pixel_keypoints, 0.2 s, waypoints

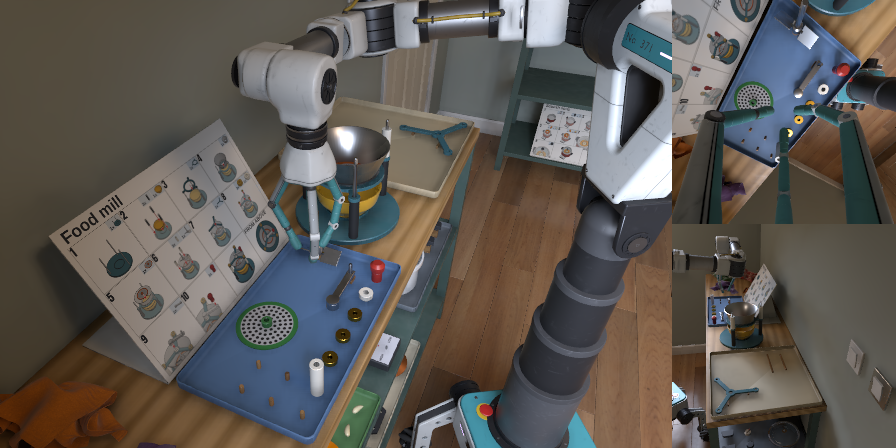R -43 39 852, 0 79 61, 94 22 -28, 35, tips 0 -24 199, 21 12 200, -21 12 200. Base. Camera 717, 1 -79 -61

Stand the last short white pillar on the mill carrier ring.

R475535395463616405491631403t500500500i500500500m500500500 B500500500
